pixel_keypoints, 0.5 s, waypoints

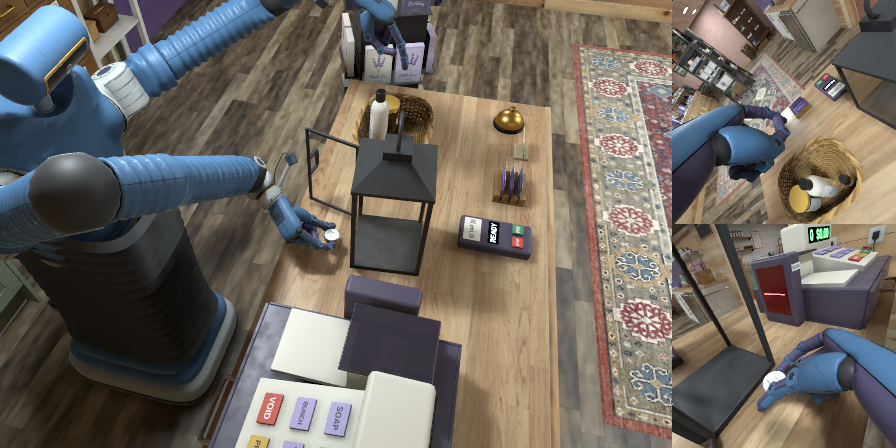R -13 25 1191, 80 32 50, 7 78 -62, 24, tips 16 13 145, 15 68 142, 6 37 70, -9 34 60. L 85 -383 1161, 0 65 76, -97 -19 16, 0, tips 34 -90 107, 30 -118 142, 6 -31 68, -9 -28 61. Camera 970, 0 -65 -76

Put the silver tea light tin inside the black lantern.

R462482509501491515504504523t500505500i501495498m500500500r500500500 L539173500531248500540250500t500500500i500500500m500500501r500500501
